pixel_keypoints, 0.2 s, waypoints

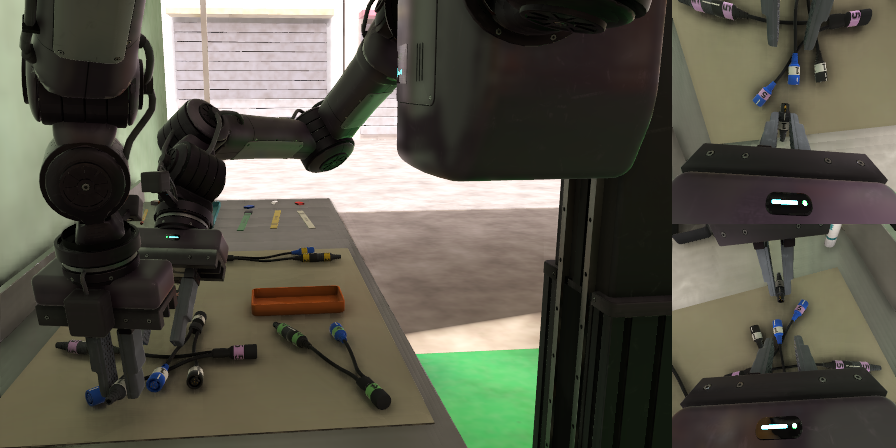R -194 120 708, -7 88 -47, -100 -3 9, 29. L -203 150 607, 1 92 38, 100 2 -9, 15. Base. Camera 1136, 0 -98 -22

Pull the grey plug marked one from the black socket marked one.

R345520492348667491306664491 L267565500296734501276732499
